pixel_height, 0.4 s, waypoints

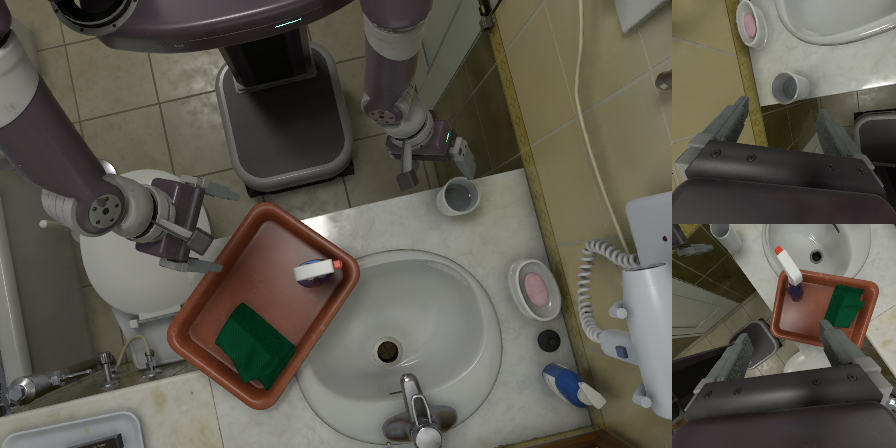R -173 745 51, 43 90 -8, -23 2 -97, 94. L 176 886 168, 48 82 -30, -83 54 15, 94. Camera 1078, -1 100 8, 100 1 0

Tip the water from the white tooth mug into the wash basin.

R218229332 L435177166466444502500
